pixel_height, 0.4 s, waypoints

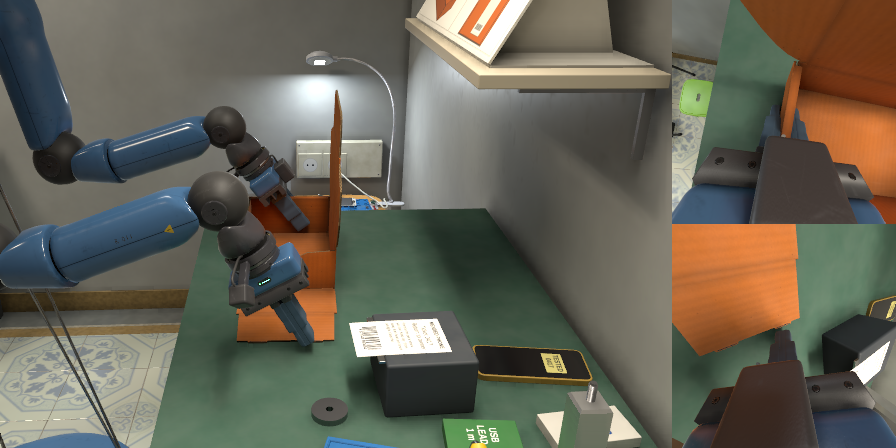R -37 516 821, 47 88 4, 88 -48 6, 0. L -61 514 1213, 59 80 4, 7 0 -100, 14. Base. Camera 542, 1 40 92, 100 -1 0

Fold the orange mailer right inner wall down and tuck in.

R299338014500502500502 L301223018501500497496 B500500500
